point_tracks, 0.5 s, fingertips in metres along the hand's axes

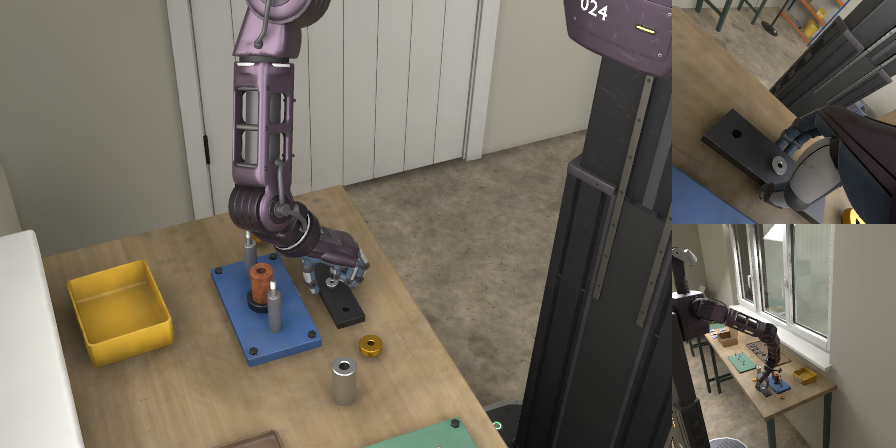R -4 81 1318, 1 76 65, 93 -24 27, 38, tips 12 13 104, 20 64 106, 5 64 106, -9 36 47, -18 35 43. Base. Camera 939, 0 -76 -65
0: (330.9, 215.0, 1.240)
1: (312.1, 286.9, 1.310)
2: (351.1, 276.0, 1.326)
3 thumb: (0.012, 0.013, 0.104)
4 index: (0.020, 0.064, 0.106)
5 middle: (0.005, 0.064, 0.106)
6 ring: (-0.009, 0.036, 0.047)
7 little: (-0.018, 0.035, 0.043)
base: (0.000, 0.000, 0.000)

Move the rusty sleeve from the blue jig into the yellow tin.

0: (331.6, 190.0, 1.219)
1: (304.3, 265.7, 1.284)
2: (352.0, 258.4, 1.300)
3 thumb: (0.012, 0.010, 0.105)
4 index: (0.020, 0.069, 0.106)
5 middle: (0.005, 0.069, 0.106)
6 ring: (-0.008, 0.034, 0.054)
7 little: (-0.018, 0.033, 0.048)
